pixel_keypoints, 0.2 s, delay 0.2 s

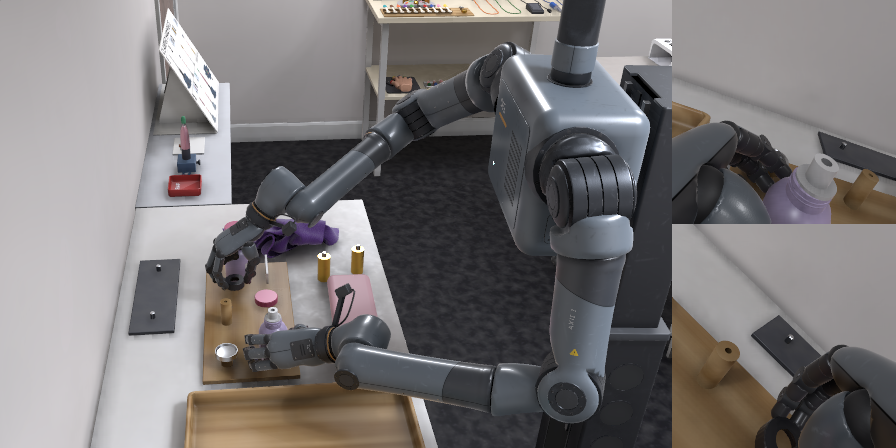R -209 115 1636, -2 85 52, -96 12 -25, 32, tips 16 23 123, 26 70 124, 6 72 125, -13 40 60. L -119 214 1475, -38 6 92, 90 -20 38, 68, tips 17 -4 123, 27 -89 125, 6 -89 125, -16 -89 121. Base. Camera 1002, 2 -86 -51

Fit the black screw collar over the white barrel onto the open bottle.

R397460460408534462391540462t503527492i499488497m500485495r500501497 L457677500t500500500i500500500m500500500r500500500 B500500500
